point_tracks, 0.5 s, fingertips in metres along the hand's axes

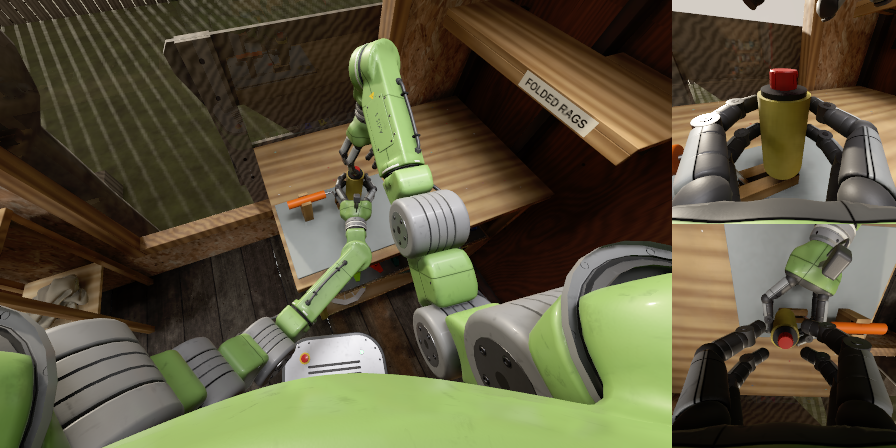R 73 -165 685, 0 50 86, -91 37 -21, 38, tips 19 -27 147, 18 27 147, -18 28 147, -18 -27 147. L 60 -136 791, 2 -87 49, 100 2 -1, 48, tips 19 31 146, 18 -33 146, -18 -32 147, -18 32 146. Base. Camera 1514, 0 -49 -87
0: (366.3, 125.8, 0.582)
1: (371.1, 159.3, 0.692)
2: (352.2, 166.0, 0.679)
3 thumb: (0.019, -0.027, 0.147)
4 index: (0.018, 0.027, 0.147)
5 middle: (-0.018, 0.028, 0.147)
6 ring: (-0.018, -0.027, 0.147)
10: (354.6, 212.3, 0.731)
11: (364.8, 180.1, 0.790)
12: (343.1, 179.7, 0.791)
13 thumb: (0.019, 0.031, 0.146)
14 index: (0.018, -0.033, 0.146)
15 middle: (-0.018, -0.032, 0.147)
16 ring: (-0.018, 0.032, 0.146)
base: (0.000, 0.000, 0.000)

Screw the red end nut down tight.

0: (366.4, 125.9, 0.611)
1: (361.2, 153.5, 0.730)
2: (362.3, 168.9, 0.700)
3 thumb: (0.019, -0.028, 0.147)
4 index: (0.018, 0.028, 0.147)
10: (354.7, 212.3, 0.731)
11: (362.3, 180.1, 0.790)
12: (345.8, 179.8, 0.791)
13 thumb: (0.019, 0.012, 0.140)
14 index: (0.018, -0.003, 0.137)
15 middle: (-0.018, -0.004, 0.137)
16 ring: (-0.018, 0.003, 0.137)
